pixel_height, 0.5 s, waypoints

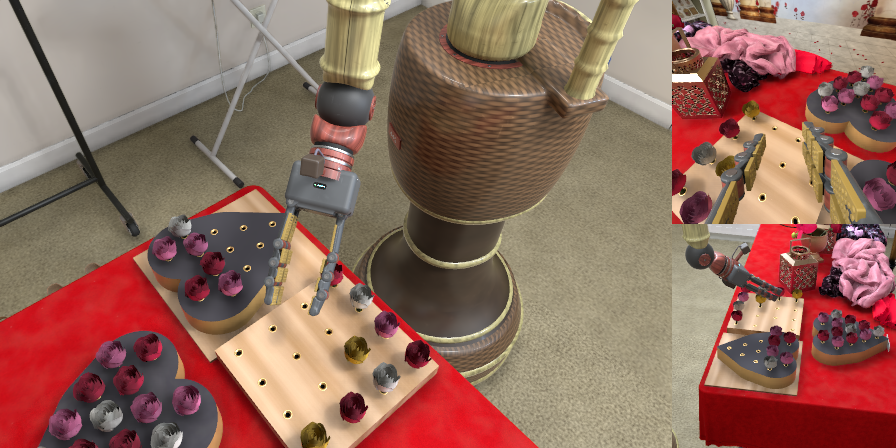R -51 597 383, -24 57 -79, -96 -1 29, 46. Camera 747, 0 76 65, 100 0 0

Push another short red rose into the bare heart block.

R353378106499478499500
